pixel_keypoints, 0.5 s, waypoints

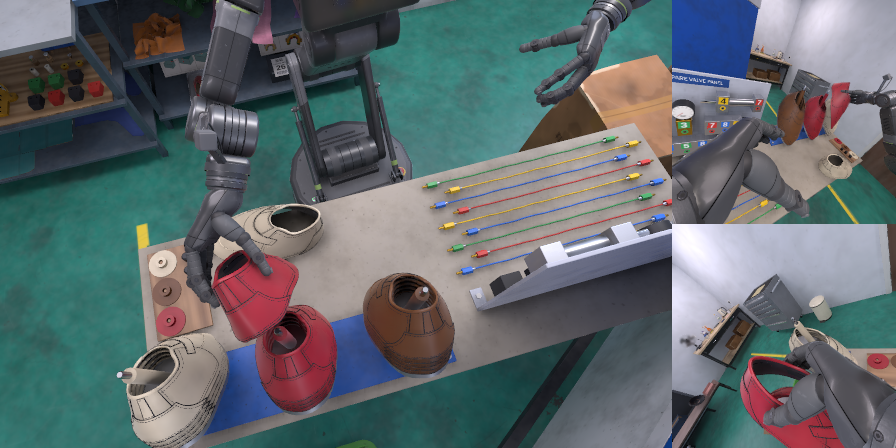R -141 84 589, 53 85 -2, -85 53 3, 72, tips 15 3 126, 20 88 127, 4 92 126, -12 95 122, -28 106 100. L 377 -293 776, -83 30 47, -7 -89 44, 96, tips 16 12 123, 21 -102 125, 3 -106 126, -13 -107 122, -27 -102 104. Base. Camera 993, -2 -38 -92

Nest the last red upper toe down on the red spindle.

R419543474463650523413668508t500516500i501492500m500491500r499495500 L767221500688237500705303500t500499500i500497499m500500500r500501500l499497498 B500500500
